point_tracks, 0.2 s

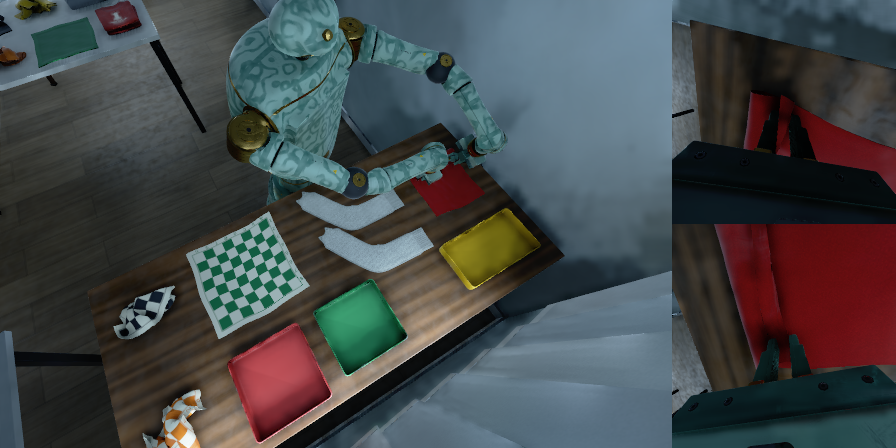R 334 -188 1165, 11 12 99, 49 86 -15, 16. L 475 -256 1197, -18 10 98, 47 88 0, 16. Base. Camera 1005, 0 -42 -91
0: (427.7, 164.6, 1.046)
1: (419.1, 170.3, 1.168)
2: (424.0, 178.1, 1.162)
10: (474.1, 148.1, 1.079)
11: (457.0, 162.4, 1.197)
12: (452.7, 154.3, 1.197)
base: (0.000, 0.000, 0.000)

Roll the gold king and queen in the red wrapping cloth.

0: (429.7, 164.8, 1.035)
1: (420.8, 170.7, 1.156)
2: (425.9, 178.6, 1.150)
10: (476.5, 149.0, 1.071)
11: (459.1, 163.3, 1.189)
12: (454.7, 155.2, 1.189)
